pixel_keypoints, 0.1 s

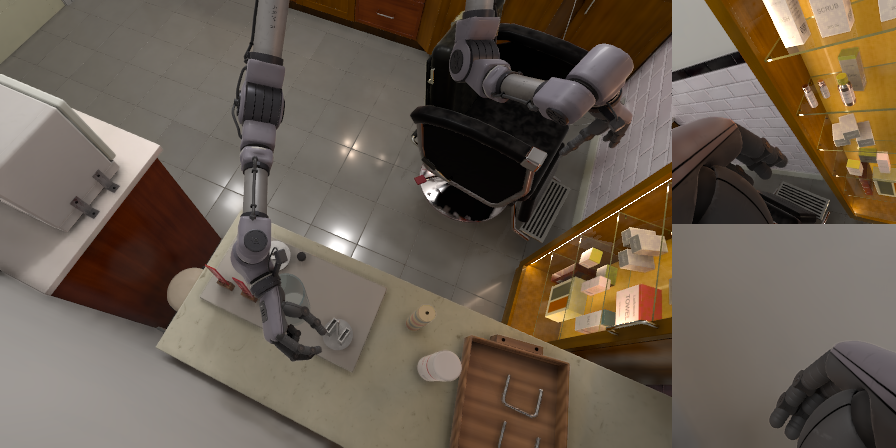R -38 233 743, 84 49 23, -28 76 -59, 24, tips 15 27 124, 22 66 125, 5 66 125, -11 40 66, -27 37 59. L 554 -173 810, -1 51 86, -96 24 -16, 96, tips 15 12 123, 26 -105 124, 5 -106 125, -16 -106 122, -40 -102 103. Base. Camera 1054, 0 -40 -92

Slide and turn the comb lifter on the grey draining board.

R429636501482649521480675529t500500500i500500500m500500500r500500500l500500500 L787317500 B500500500
